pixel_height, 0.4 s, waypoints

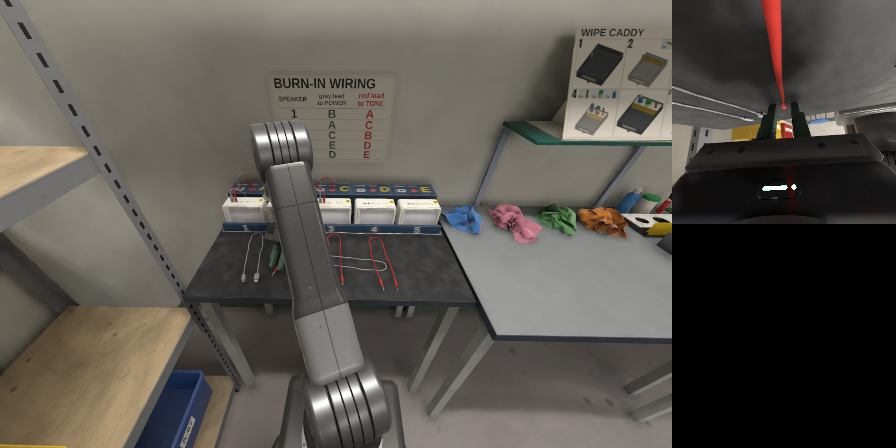R -192 603 557, -25 73 -63, 93 0 -37, 19. Base. Head 3 38. Camera 623, 0 62 79, 100 0 0

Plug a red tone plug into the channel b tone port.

R275264019500500500481 B500500500
